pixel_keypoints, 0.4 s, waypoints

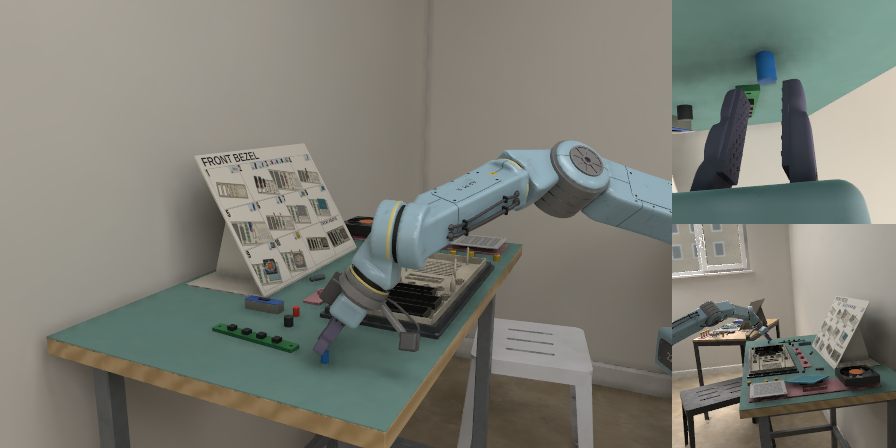R -18 167 763, -55 79 27, -18 20 -96, 24. Base. Camera 352, 0 -98 -21

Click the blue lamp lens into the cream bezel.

R534588506489677501484695510
